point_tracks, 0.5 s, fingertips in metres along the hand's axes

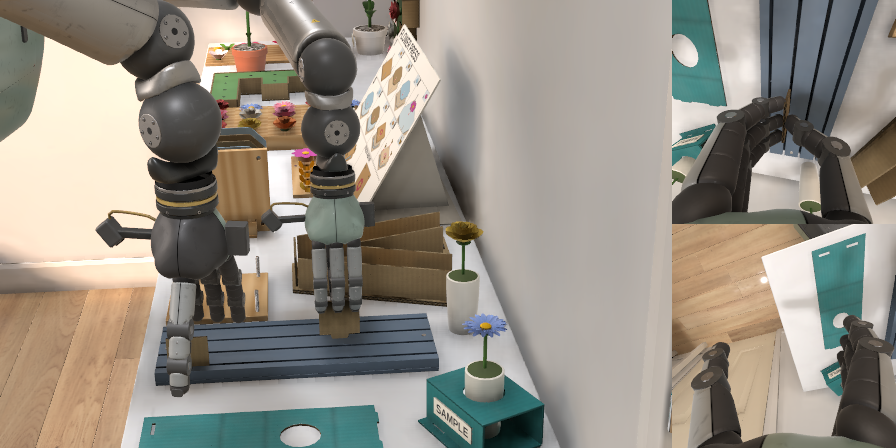R -139 119 1137, 3 92 39, 15 -39 91, 126, tips 0 -75 145, 23 74 147, 0 74 147, -23 74 147. L 2 101 1514, 4 97 26, -5 -25 97, 0, tips 0 9 144, 23 -7 146, 0 -7 147, -23 -6 147. Camera 771, -3 -92 -39
0: (189.0, 231.7, 1.091)
1: (178.7, 377.1, 1.071)
2: (215.9, 307.2, 1.204)
3 thumb: (0.000, -0.075, 0.145)
4 index: (0.023, 0.074, 0.147)
5 middle: (0.000, 0.074, 0.147)
6 ring: (-0.023, 0.074, 0.147)
10: (333.1, 211.8, 1.483)
11: (336.1, 295.4, 1.524)
12: (336.9, 300.1, 1.504)
13 thumb: (0.000, 0.009, 0.144)
14 index: (0.023, -0.007, 0.146)
15 middle: (0.000, -0.007, 0.147)
16 ring: (-0.023, -0.006, 0.147)

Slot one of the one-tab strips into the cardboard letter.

0: (188.9, 231.7, 1.091)
1: (178.5, 377.0, 1.071)
2: (215.9, 307.1, 1.204)
10: (331.5, 177.2, 1.484)
11: (334.5, 261.7, 1.525)
12: (335.2, 265.9, 1.505)
13 thumb: (0.000, -0.011, 0.133)
14 index: (0.023, 0.003, 0.142)
15 middle: (0.000, 0.005, 0.141)
16 ring: (-0.023, 0.006, 0.142)
